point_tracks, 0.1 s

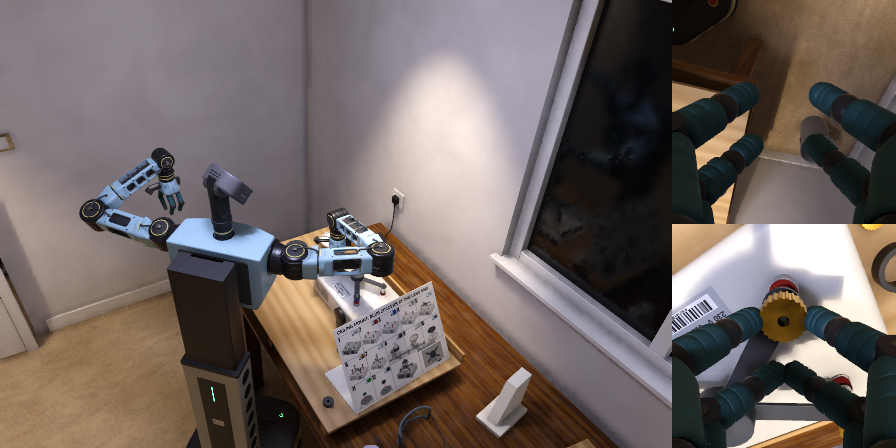R 3 154 2078, -3 80 60, 0 -60 80, 21, tips 18 -19 130, 19 18 131, -19 6 126, -19 -6 126. L -646 -65 2068, -3 80 60, -70 -44 56, 28, tips 19 22 131, 19 -22 131, -19 -21 131, -19 21 131. Base. Camera 1607, 3 -80 -60
0: (336.5, 238.2, 2.006)
1: (335.7, 265.3, 2.061)
2: (335.7, 258.5, 2.094)
3: (0.018, -0.019, 0.130)
4: (0.019, 0.018, 0.131)
5: (-0.019, 0.006, 0.126)
6: (-0.019, -0.006, 0.126)
10: (166.4, 180.9, 1.996)
11: (168.4, 204.0, 2.081)
12: (174.7, 209.2, 2.055)
13: (0.019, 0.022, 0.131)
14: (0.019, -0.022, 0.131)
15: (-0.019, -0.021, 0.131)
16: (-0.019, 0.021, 0.131)
base: (0.000, 0.000, 0.000)

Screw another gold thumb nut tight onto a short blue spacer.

0: (335.6, 240.2, 1.996)
1: (332.8, 265.6, 2.060)
2: (336.8, 262.2, 2.077)
3: (0.018, -0.004, 0.125)
4: (0.019, -0.004, 0.121)
5: (-0.019, -0.003, 0.122)
6: (-0.019, 0.002, 0.122)
10: (166.4, 181.0, 1.996)
11: (168.3, 204.1, 2.081)
12: (174.7, 209.3, 2.054)
15: (-0.019, -0.022, 0.131)
16: (-0.019, 0.021, 0.130)
